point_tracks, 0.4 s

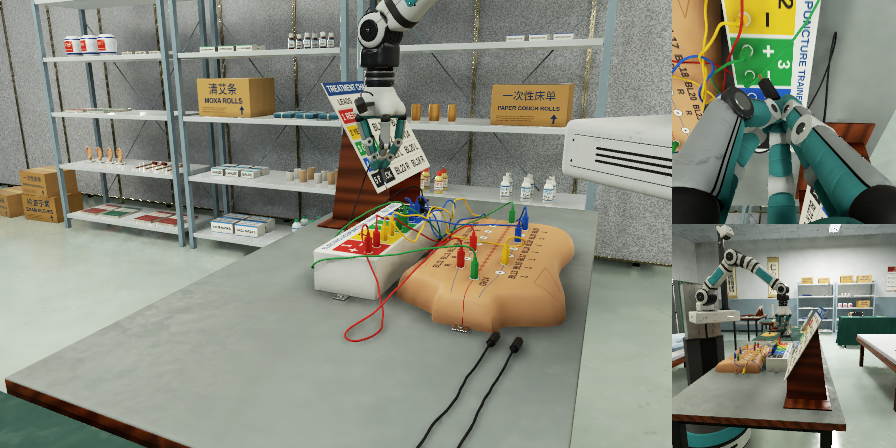R 87 -129 1116, 1 96 27, -20 -27 94, 0, tips 0 -8 142, 7 -4 151, 3 2 149, -7 1 150, -8 -6 148. Base. Camera 395, -1 -96 -27
0: (378.2, 100.2, 1.083)
1: (378.7, 160.8, 1.106)
2: (376.0, 159.3, 1.125)
3: (0.000, -0.008, 0.142)
4: (0.007, -0.004, 0.151)
5: (0.003, 0.002, 0.149)
6: (-0.007, 0.001, 0.150)
7: (-0.008, -0.006, 0.148)
base: (0.000, 0.000, 0.000)

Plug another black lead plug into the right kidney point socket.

0: (427.3, 101.5, 1.119)
1: (434.3, 161.8, 1.122)
2: (416.6, 157.3, 1.181)
3: (0.000, 0.011, 0.127)
4: (-0.040, 0.013, 0.108)
5: (-0.024, -0.033, 0.109)
6: (0.024, -0.034, 0.109)
7: (0.030, 0.012, 0.110)
